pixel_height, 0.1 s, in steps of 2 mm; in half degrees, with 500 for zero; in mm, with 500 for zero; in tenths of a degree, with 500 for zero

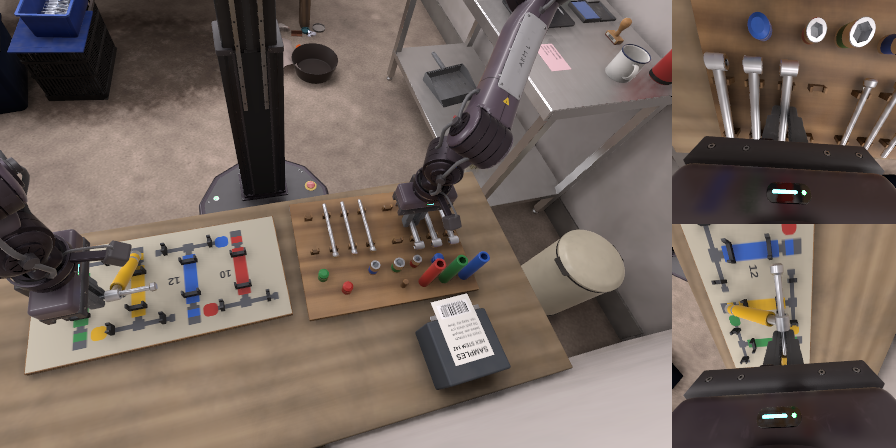R -307 594 174, 0 100 0, 26 0 -97, 7. L 242 689 398, 1 100 0, -98 1 -21, 11. Base. Camera 1522, 10 87 48, 99 -11 0

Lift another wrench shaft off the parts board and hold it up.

R099302455500500500493 L410219416500500500489 B500500500
